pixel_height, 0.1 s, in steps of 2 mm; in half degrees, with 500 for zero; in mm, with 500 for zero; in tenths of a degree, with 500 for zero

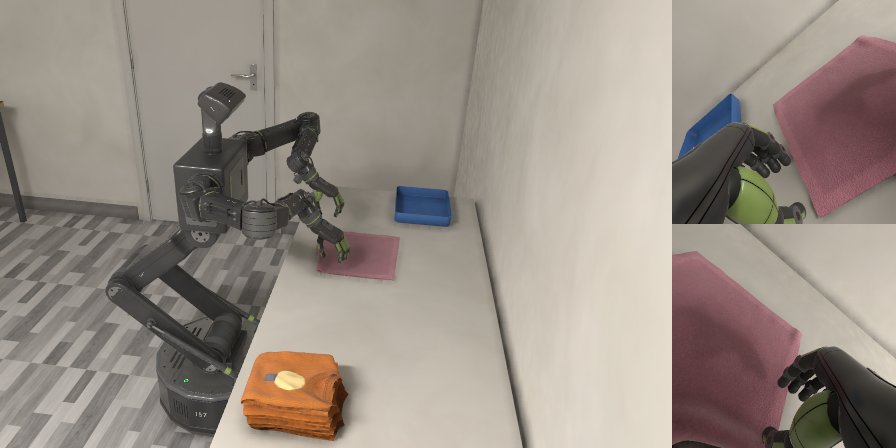R 27 989 1632, 3 100 0, 98 -3 -17, 47, tips 15 18 124, 21 79 125, 4 81 126, -13 77 122, -28 79 110. L 9 962 1886, 7 100 -2, -99 7 14, 43, tips 15 -18 124, 21 -76 125, 4 -76 125, -12 -76 122, -28 -78 109. Base. Camera 1827, 2 47 88, 100 -4 0

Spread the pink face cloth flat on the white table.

R332258412500501503496t500501500i500496500m500497500r500499500l500499500 L327212432500500500499t500500500i500501500m500500500r500499500l500500500
